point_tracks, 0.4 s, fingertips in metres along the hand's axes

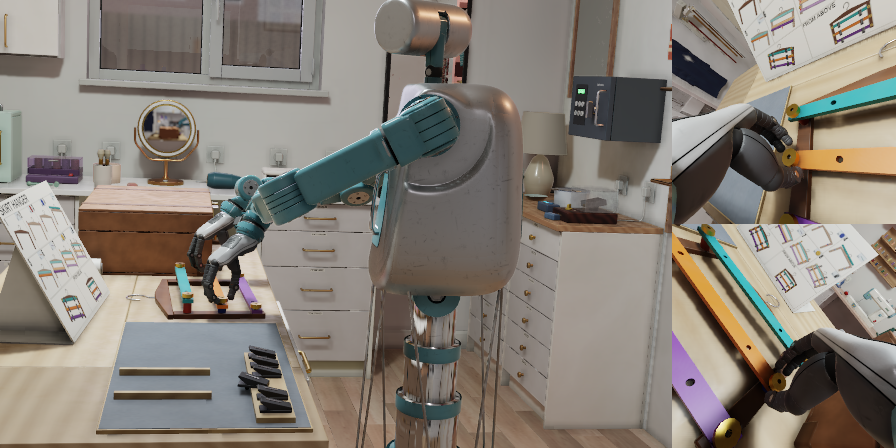R -318 107 2338, -5 99 15, -87 3 -48, 34, tips 15 23 124, 24 71 126, 7 72 126. L -249 157 2031, -6 99 15, 66 -8 75, 33, tips 15 -23 124, 23 -71 125, 6 -71 125. Base. Camera 530, 5 -99 -15
0: (210.7, 218.3, 2.319)
1: (219.1, 264.7, 2.351)
2: (199.1, 265.8, 2.325)
3 thumb: (0.015, 0.023, 0.124)
4 index: (0.024, 0.071, 0.126)
5 middle: (0.007, 0.072, 0.126)
10: (223.5, 240.8, 2.014)
11: (230.4, 293.1, 2.051)
12: (212.3, 296.4, 2.012)
13 thumb: (0.015, -0.023, 0.124)
14 index: (0.023, -0.071, 0.125)
15 middle: (0.006, -0.071, 0.125)
base: (0.000, 0.000, 0.000)

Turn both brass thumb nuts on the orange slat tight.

0: (210.7, 218.3, 2.319)
1: (216.1, 264.9, 2.347)
2: (202.1, 265.7, 2.329)
3 thumb: (0.015, 0.032, 0.124)
4 index: (0.024, 0.064, 0.126)
5 middle: (0.007, 0.063, 0.125)
10: (223.4, 240.8, 2.014)
11: (228.9, 293.4, 2.048)
12: (213.7, 296.1, 2.015)
13 thumb: (0.015, -0.027, 0.124)
14 index: (0.024, -0.068, 0.125)
15 middle: (0.006, -0.067, 0.125)
